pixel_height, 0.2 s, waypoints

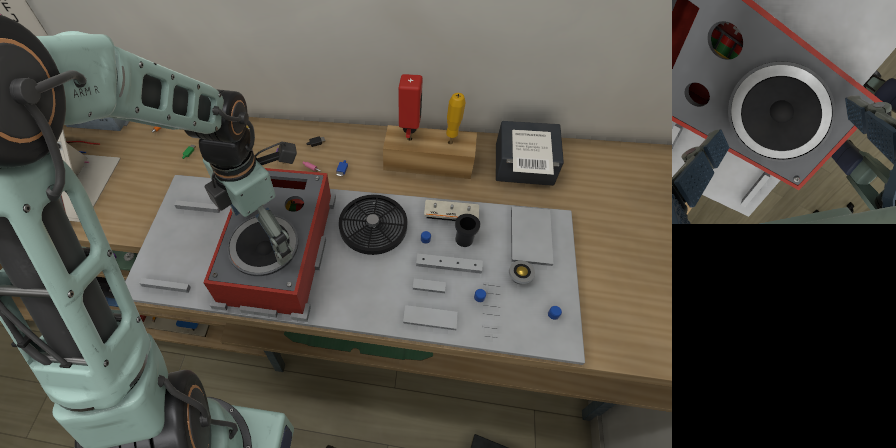R -197 721 487, 0 100 0, 64 0 -77, 129. Base. Camera 862, -7 82 57, 100 9 0

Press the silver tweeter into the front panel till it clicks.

R279230149500500500460 B500500500
